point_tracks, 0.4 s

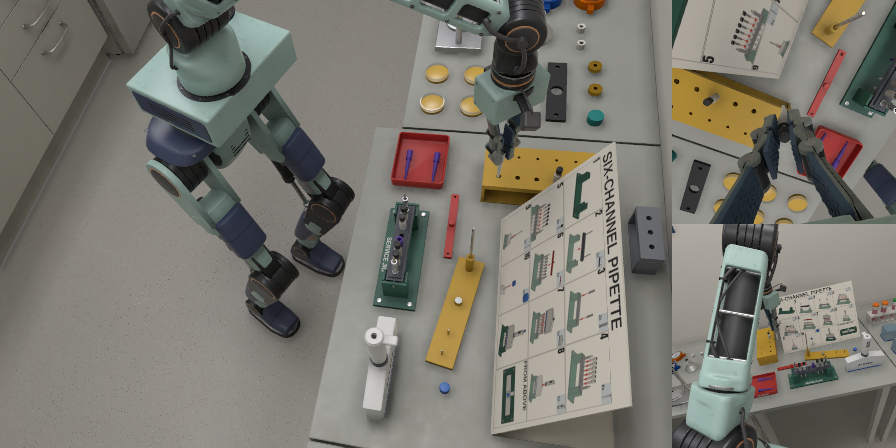R 287 -127 1062, 14 52 84, -89 44 -12, 12. Base. Camera 1079, -13 -52 -85
0: (507.5, 102.3, 0.961)
1: (508.6, 145.7, 1.064)
2: (492.9, 153.5, 1.060)
base: (0.000, 0.000, 0.000)

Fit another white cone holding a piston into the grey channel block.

0: (456.0, 115.1, 0.933)
1: (462.0, 160.6, 1.034)
2: (445.6, 164.0, 1.035)
